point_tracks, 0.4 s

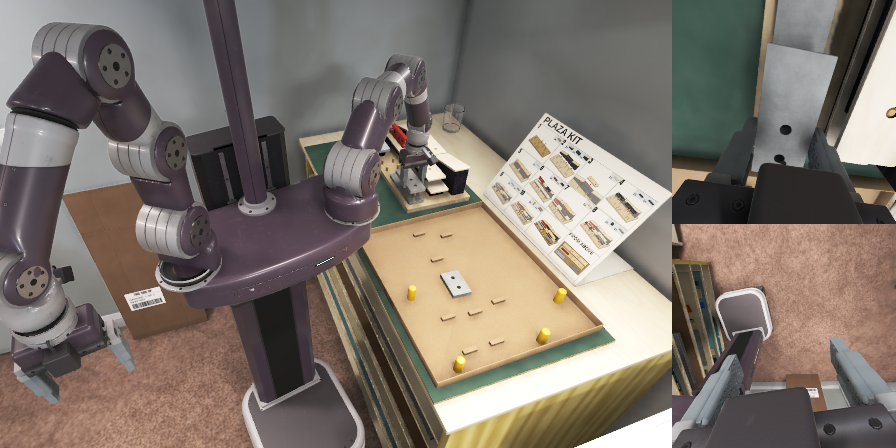R -367 226 612, 2 75 66, -88 33 -34, 94. L 262 -146 1401, 3 75 66, 96 -20 19, 54. Base. Camera 919, -2 -75 -66
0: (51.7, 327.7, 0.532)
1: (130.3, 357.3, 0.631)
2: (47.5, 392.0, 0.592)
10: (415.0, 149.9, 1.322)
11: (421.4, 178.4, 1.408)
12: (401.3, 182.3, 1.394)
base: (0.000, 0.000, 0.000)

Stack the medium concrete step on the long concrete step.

0: (51.6, 327.9, 0.532)
1: (130.2, 357.4, 0.631)
2: (47.5, 392.1, 0.592)
10: (414.9, 152.6, 1.326)
11: (419.7, 180.9, 1.412)
12: (402.6, 184.4, 1.399)
